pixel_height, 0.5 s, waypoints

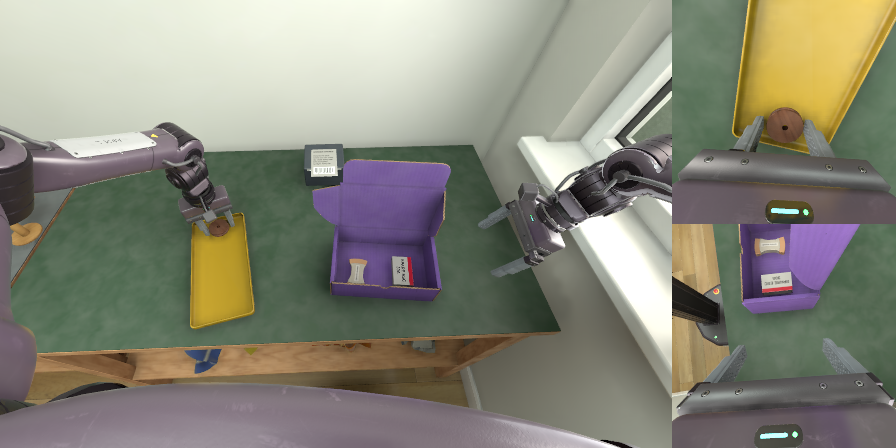R 335 539 323, -47 88 3, 7 0 100, 110. L -322 654 458, 0 100 0, -90 0 -44, 58. Base. Head 6 54. Camera 673, 0 81 58, 100 0 0

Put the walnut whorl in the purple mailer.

R491246133 L217223031500500500484 B500500500
